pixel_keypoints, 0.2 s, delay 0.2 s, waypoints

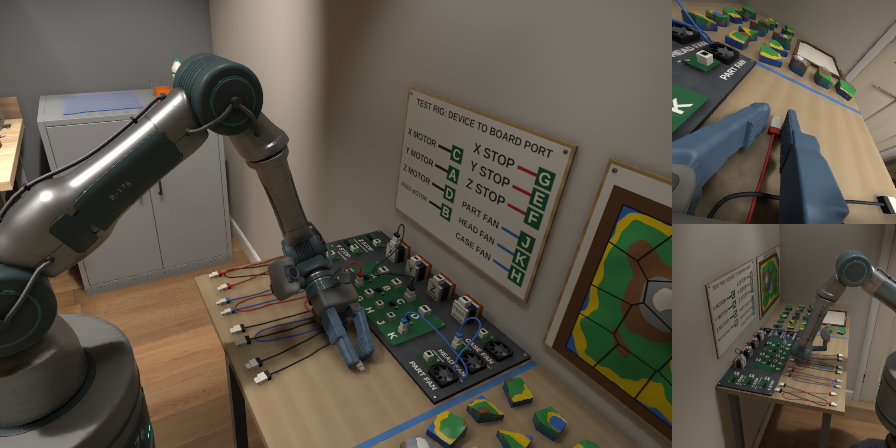R 33 245 809, 41 77 -50, -84 10 -53, 19. Base. Camera 628, 5 -87 -49

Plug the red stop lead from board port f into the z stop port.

R491615500522697494512702506 B500500500
